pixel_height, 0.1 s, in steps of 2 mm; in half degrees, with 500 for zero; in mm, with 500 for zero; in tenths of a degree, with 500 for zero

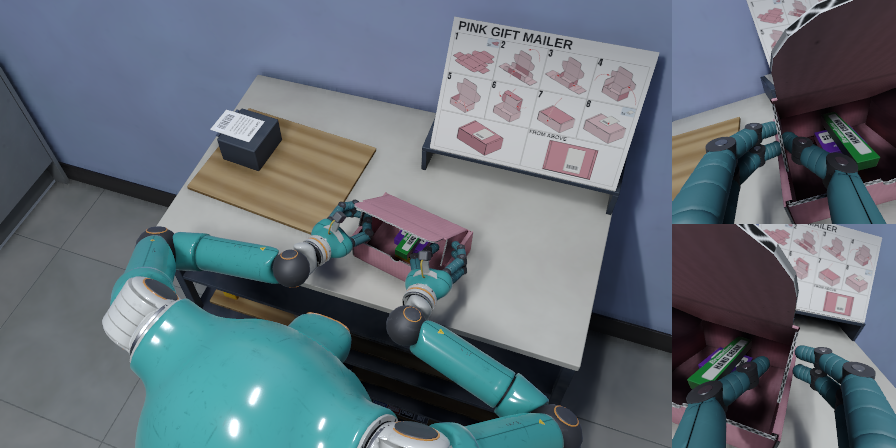R 132 1162 787, 39 29 87, 91 -24 -33, 26, tips 0 -24 145, 12 20 145, -12 17 146. L -30 1161 887, 61 29 74, 71 23 -67, 0, tips 0 5 144, 12 -12 147, -12 -8 144. Base. Camera 2129, -6 80 60, 100 8 0

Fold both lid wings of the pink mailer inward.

R445250483500500500515t500497500i500509501m500512500 L364215484500501501500t500484491i500528486m500506498 B500500500
